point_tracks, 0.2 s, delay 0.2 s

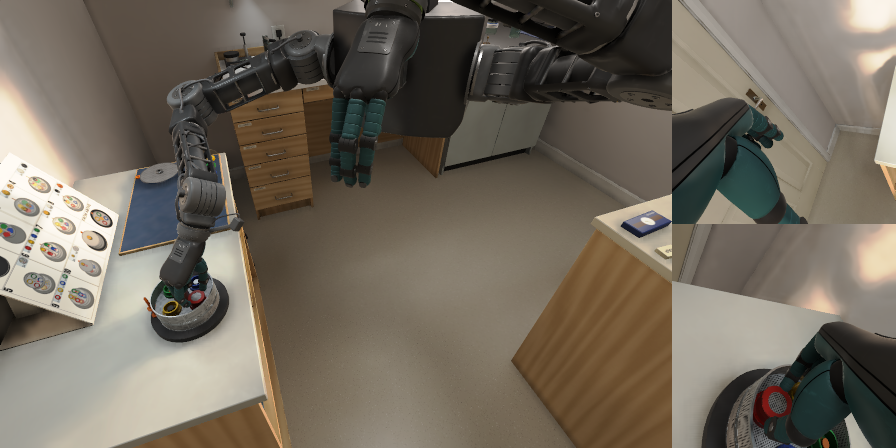R -311 155 742, -4 73 68, -44 60 -67, 18, tips 15 23 125, 15 70 126, 6 44 68, -10 42 60. L 30 -93 414, 4 74 67, 40 -62 67, 96, tips 15 12 123, 21 -106 124, 4 -106 125, -13 -107 122. Base. Camera 1537, -4 -74 -67
0: (178.7, 257.7, 0.660)
1: (199.9, 287.2, 0.755)
2: (187.4, 300.0, 0.729)
3: (0.015, 0.023, 0.125)
4: (0.015, 0.070, 0.126)
5: (0.006, 0.044, 0.068)
6: (-0.010, 0.042, 0.060)
10: (360.3, 38.9, 0.334)
11: (374.5, 126.8, 0.453)
12: (340.7, 171.6, 0.375)
13: (0.015, 0.012, 0.123)
14: (0.021, -0.106, 0.124)
15: (0.004, -0.106, 0.125)
16: (-0.013, -0.107, 0.122)
base: (0.000, 0.000, 0.000)

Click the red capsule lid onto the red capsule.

0: (175.7, 257.4, 0.665)
1: (197.6, 290.3, 0.753)
2: (189.9, 298.2, 0.737)
3: (0.015, 0.031, 0.123)
4: (0.016, 0.064, 0.125)
5: (0.006, 0.044, 0.069)
10: (360.2, 38.8, 0.334)
11: (374.4, 126.7, 0.453)
12: (340.7, 171.5, 0.375)
